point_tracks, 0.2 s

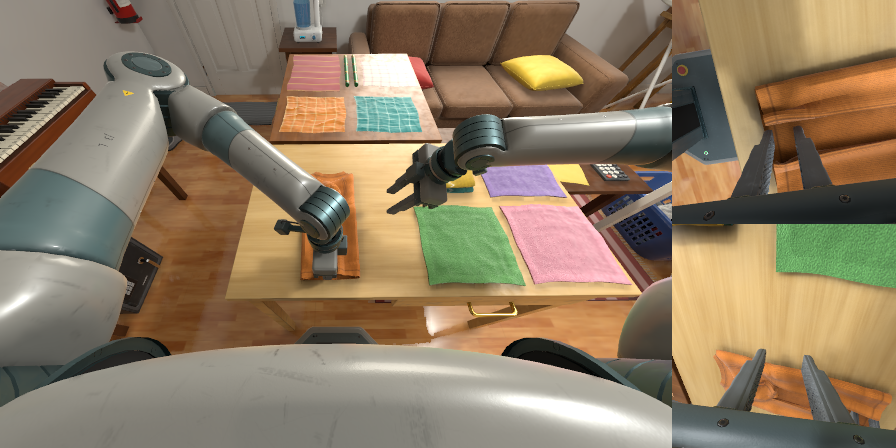R 154 -64 610, -32 27 91, -7 95 -31, 50. L -22 120 594, 0 53 85, 1 -85 53, 28. Base. Head 0 57. Camera 1340, 0 -54 -84
0: (421.1, 179.8, 0.501)
1: (391.5, 188.0, 0.621)
2: (391.6, 211.4, 0.599)
10: (325.2, 248.5, 0.493)
11: (327.0, 259.9, 0.607)
12: (326.6, 277.0, 0.582)
base: (0.000, 0.000, 0.000)
head: (0.001, 1.001)

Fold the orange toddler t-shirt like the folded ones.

0: (422.2, 179.7, 0.500)
1: (391.7, 188.0, 0.619)
2: (392.5, 211.6, 0.598)
10: (325.2, 248.3, 0.496)
11: (326.9, 260.9, 0.608)
12: (326.6, 275.3, 0.587)
head: (0.001, 0.998)
